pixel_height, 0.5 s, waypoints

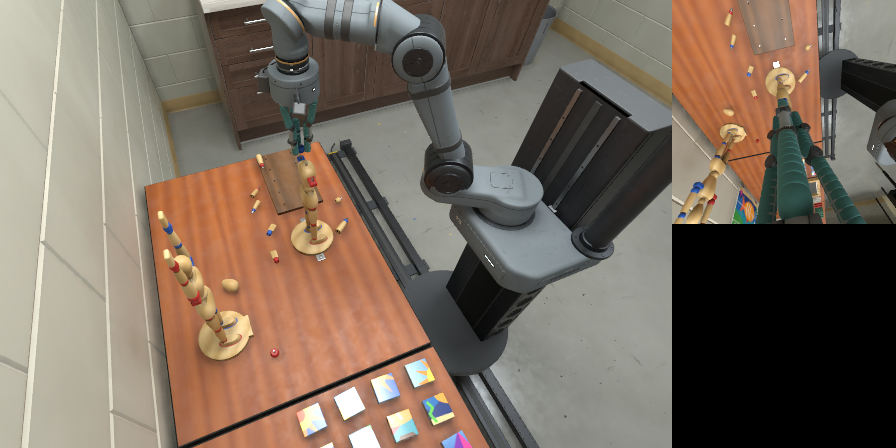R -82 598 689, 0 100 -1, 61 1 79, 18. Base. Camera 920, 0 79 61, 100 0 0

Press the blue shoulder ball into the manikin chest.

R299149311504500499482 B500501500
